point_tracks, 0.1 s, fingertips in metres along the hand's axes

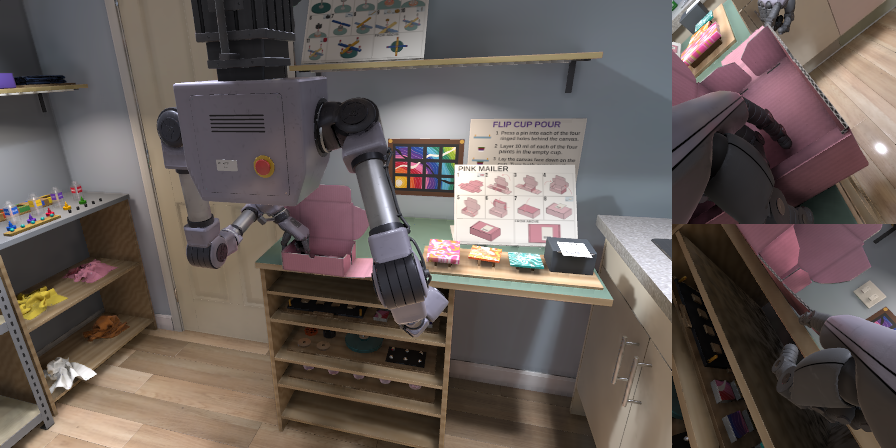R 203 243 1264, 12 57 81, -44 -71 56, 0, tips 33 78 94, 30 143 97, 5 35 74, -11 33 66, -26 33 59. L -136 114 1427, -2 93 37, -96 -13 25, 40, tips 15 -9 124, 24 -84 126, 5 -44 74, -11 -40 66, -27 -37 60. Base. Camera 1448, -4 -93 -36
0: (401.7, 284.8, 1.166)
1: (402.8, 304.9, 1.258)
2: (399.4, 299.6, 1.269)
3 thumb: (0.033, 0.078, 0.094)
4 index: (0.030, 0.143, 0.097)
5 middle: (0.005, 0.035, 0.074)
6 ring: (-0.011, 0.033, 0.066)
7 little: (-0.026, 0.033, 0.059)
10: (295.4, 223.8, 1.382)
11: (287.8, 254.6, 1.435)
12: (303.9, 257.1, 1.419)
13 thumb: (0.015, -0.009, 0.124)
14 index: (0.024, -0.084, 0.126)
15 middle: (0.005, -0.044, 0.074)
16 ring: (-0.011, -0.040, 0.066)
17 little: (-0.027, -0.037, 0.060)
base: (0.000, 0.000, 0.000)

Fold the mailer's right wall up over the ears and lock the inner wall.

0: (406.2, 273.7, 1.170)
1: (404.8, 295.5, 1.261)
2: (400.8, 290.6, 1.272)
3 thumb: (0.033, 0.078, 0.093)
4 index: (0.030, 0.144, 0.095)
6 ring: (-0.010, 0.033, 0.066)
10: (295.8, 225.9, 1.383)
11: (287.2, 256.2, 1.436)
12: (303.9, 259.2, 1.421)
13 thumb: (0.015, -0.010, 0.124)
14 index: (0.024, -0.089, 0.125)
